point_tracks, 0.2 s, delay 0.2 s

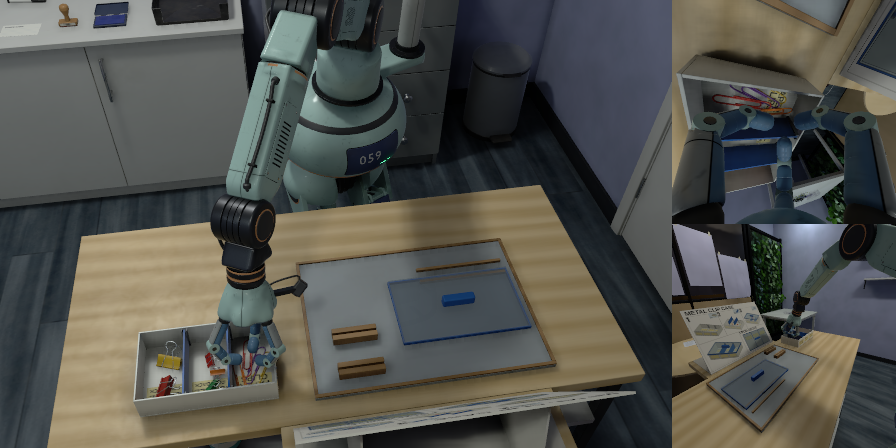R -141 222 1068, -2 91 42, -8 42 -90, 26, tips 0 -21 133, 18 10 133, -18 11 133. Base. Camera 982, -1 -70 -72
0: (246.2, 295.6, 1.018)
1: (252.1, 350.0, 1.089)
2: (246.5, 367.1, 1.047)
3: (0.000, -0.021, 0.133)
4: (0.018, 0.010, 0.133)
5: (-0.018, 0.011, 0.133)
base: (0.000, 0.000, 0.000)

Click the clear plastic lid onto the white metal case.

0: (239.8, 303.8, 0.975)
1: (249.9, 341.6, 1.072)
2: (244.6, 365.1, 1.037)
4: (0.019, 0.010, 0.133)
